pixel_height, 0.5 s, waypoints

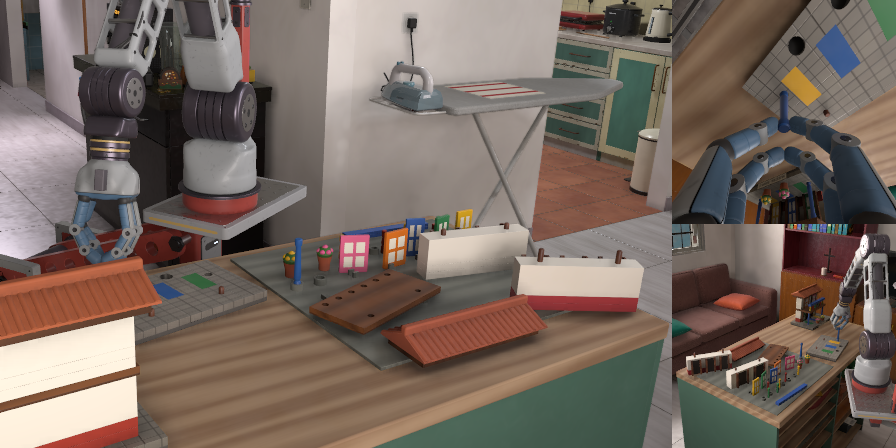R -334 493 1188, -3 97 -25, 100 2 -1, 8, tips 18 -12 146, 18 13 146, -18 6 144, -18 -6 144. Base. Camera 603, 2 34 94, 100 -5 0

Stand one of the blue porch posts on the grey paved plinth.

R104258103500500500492t500505498i500492497m500497499r500503499 B500500500
